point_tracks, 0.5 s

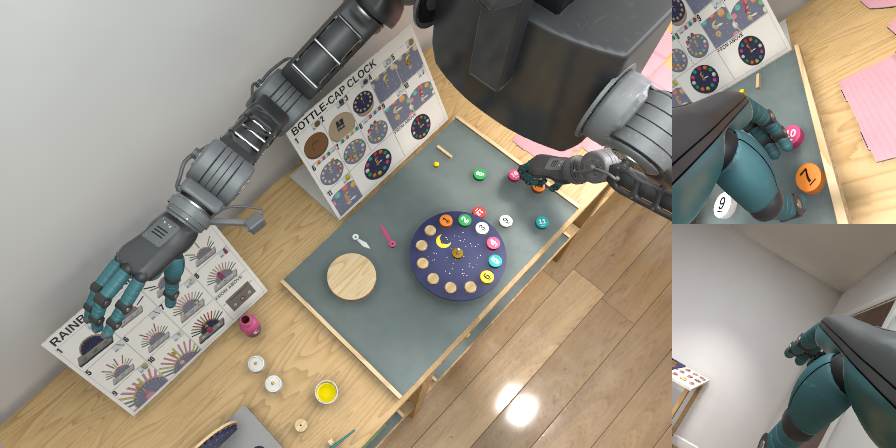R -267 122 838, -35 86 39, -49 19 -85, 96, tips 15 -12 123, 21 106 124, 4 106 125, -13 107 122. L 507 -104 1524, 8 41 91, 85 45 -28, 46, tips 15 -16 124, 24 -77 125, 6 -77 125, -10 -40 66. Base. Camera 1439, -8 -41 -91
0: (159.6, 237.9, 0.791)
1: (169.5, 300.0, 0.887)
2: (104.3, 326.5, 0.788)
3: (0.015, -0.012, 0.123)
4: (0.021, 0.106, 0.124)
5: (0.004, 0.106, 0.125)
6: (-0.013, 0.107, 0.122)
10: (551.2, 156.2, 1.415)
11: (552.2, 186.8, 1.514)
12: (527.2, 175.3, 1.533)
13: (0.015, -0.016, 0.124)
14: (0.024, -0.077, 0.125)
15: (0.006, -0.077, 0.125)
16: (-0.010, -0.040, 0.066)
base: (0.000, 0.000, 0.000)

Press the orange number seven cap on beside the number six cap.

0: (159.3, 238.0, 0.790)
1: (169.1, 300.3, 0.886)
2: (103.8, 326.7, 0.787)
10: (551.8, 155.2, 1.426)
11: (552.8, 185.5, 1.526)
12: (527.8, 174.3, 1.544)
